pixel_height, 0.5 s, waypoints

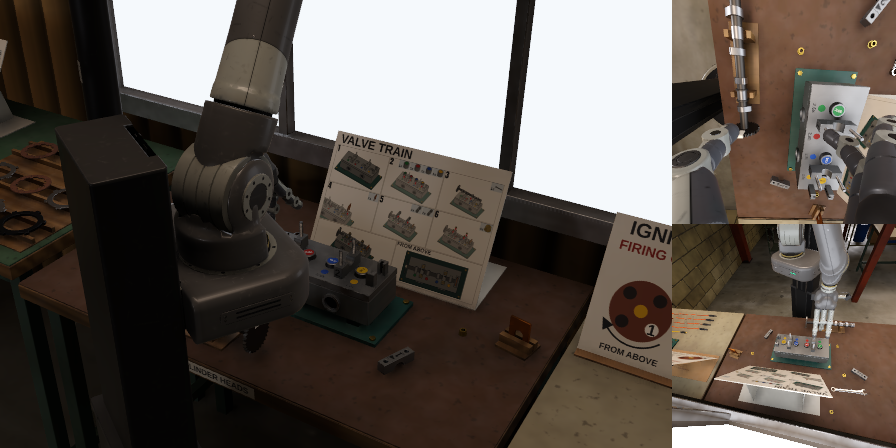R -167 872 1463, 2 100 1, 52 -1 86, 115, tips 0 -73 176, 30 121 160, 0 65 178, -30 121 160. Base. Camera 1078, 0 51 86, 100 0 0

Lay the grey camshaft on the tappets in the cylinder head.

R206261164501500500464t500515500i500503497m500477500r500503497 B500500499
